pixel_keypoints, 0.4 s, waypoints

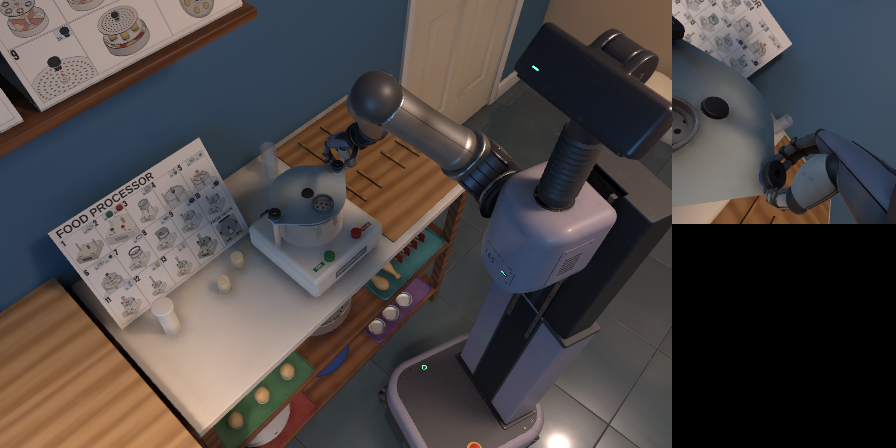R 3 -155 1426, 0 61 80, -79 -49 37, 25, tips 4 19 104, 20 57 106, 4 56 105, -8 35 47. Base. Camera 1257, 0 -61 -80

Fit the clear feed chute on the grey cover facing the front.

R500357499511418496490400503t507489500i500512499m501513500r500499506 B501500500
